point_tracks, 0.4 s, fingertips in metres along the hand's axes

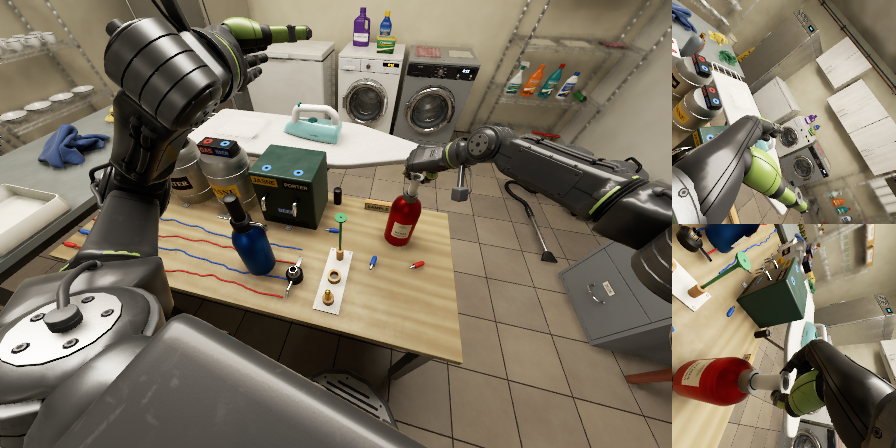R 230 -130 638, 19 21 96, -91 -33 25, 12, tips 16 28 124, 15 65 125, 7 45 65, -10 42 58, -22 41 53. L -87 -285 339, 69 -54 49, 72 41 -56, 96, tips 15 12 123, 21 -106 124, 4 -106 125, -13 -107 122, -28 -104 102. Base. Head 24 49. Camera 678, 0 -65 -76
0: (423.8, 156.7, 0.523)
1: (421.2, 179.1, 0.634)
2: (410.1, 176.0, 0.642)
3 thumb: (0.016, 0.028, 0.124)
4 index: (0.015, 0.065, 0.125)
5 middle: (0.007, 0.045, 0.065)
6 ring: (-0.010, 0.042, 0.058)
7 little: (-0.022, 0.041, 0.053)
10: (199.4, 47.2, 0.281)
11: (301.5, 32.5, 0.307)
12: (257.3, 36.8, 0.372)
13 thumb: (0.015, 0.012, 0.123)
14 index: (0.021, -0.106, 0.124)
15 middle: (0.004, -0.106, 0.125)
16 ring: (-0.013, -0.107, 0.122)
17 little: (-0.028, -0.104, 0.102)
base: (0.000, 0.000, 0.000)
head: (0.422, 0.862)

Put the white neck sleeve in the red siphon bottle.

0: (419.4, 169.6, 0.551)
1: (415.7, 188.0, 0.663)
2: (409.0, 186.1, 0.668)
3 thumb: (0.017, 0.035, 0.123)
4 index: (0.016, 0.057, 0.123)
7 little: (-0.021, 0.040, 0.053)
10: (199.1, 47.3, 0.281)
11: (301.4, 32.5, 0.307)
12: (257.1, 36.6, 0.371)
